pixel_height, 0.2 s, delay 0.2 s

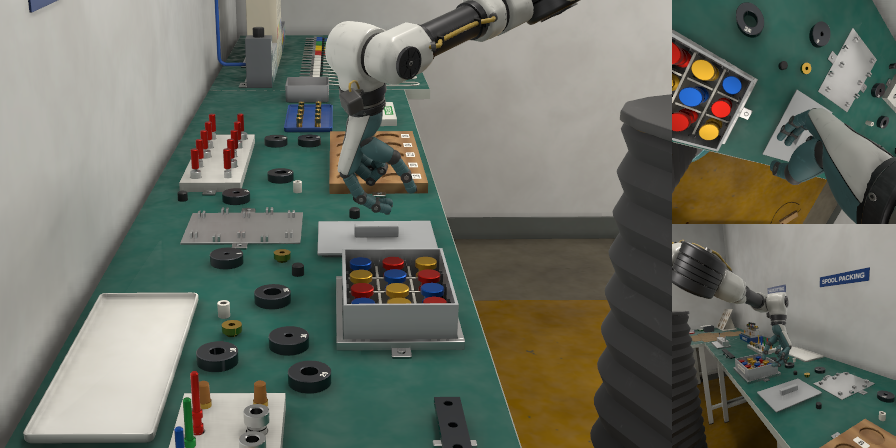R 86 441 1312, 69 73 3, -71 66 24, 32, tips 15 23 125, 24 71 125, 6 70 125, -10 40 66, -22 39 60. Base. Camera 551, 0 35 94, 100 0 0

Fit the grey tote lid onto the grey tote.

R393193105512530512501t500500500i500500500m500500500r500500500l501500499 B500500500
